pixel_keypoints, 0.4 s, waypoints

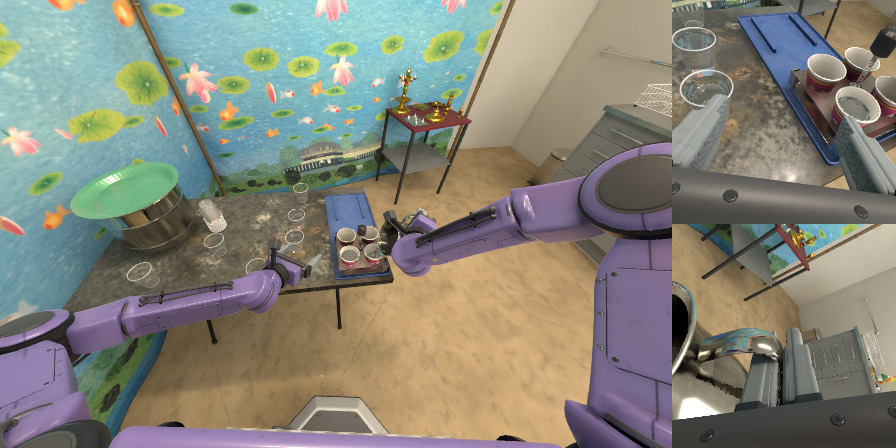R 251 -28 672, 38 -49 79, 38 -70 -61, 8. L -101 91 691, 38 -31 87, 91 31 -29, 94. Base. Head 2 47. Camera 718, 0 -68 -73

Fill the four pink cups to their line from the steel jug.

R577515496580487492584481500 L443571499 B500500500
